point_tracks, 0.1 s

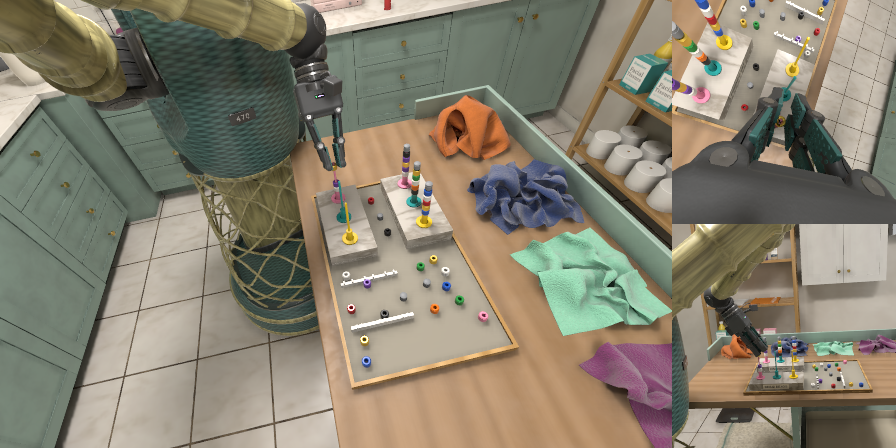R -6 -128 662, 24 93 28, -96 27 -9, 14. Camera 1383, -11 -66 -75
0: (316.6, 95.5, 0.628)
1: (340.1, 156.2, 0.664)
2: (323.7, 160.6, 0.660)

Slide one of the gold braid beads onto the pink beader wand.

0: (318.7, 108.7, 0.648)
1: (338.2, 167.8, 0.683)
2: (328.7, 170.4, 0.681)
